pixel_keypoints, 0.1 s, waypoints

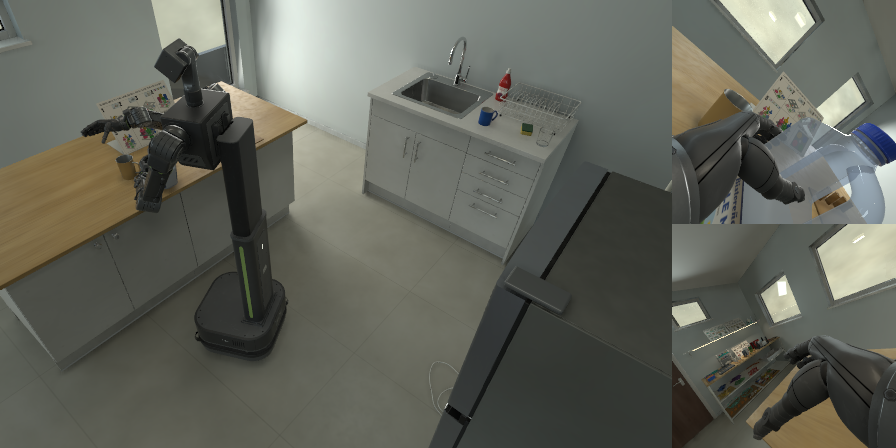R -980 -353 1813, -43 80 -42, -90 -41 14, 81, tips 12 -10 103, 17 88 105, 3 89 105, -11 89 102, -24 87 86. L -900 -325 2231, 45 -57 68, 89 33 -32, 61, tips 7 -2 104, 17 -76 106, 3 -76 105, -11 -78 102, -23 -78 90. Base. Camera 2287, 4 -75 -66

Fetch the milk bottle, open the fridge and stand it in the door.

R275333489268375500246356492t500500500i500501500m501500500r500500500l501501500 L299414492324399493313393491t508460493i500520499m501512499r501507500l500507502
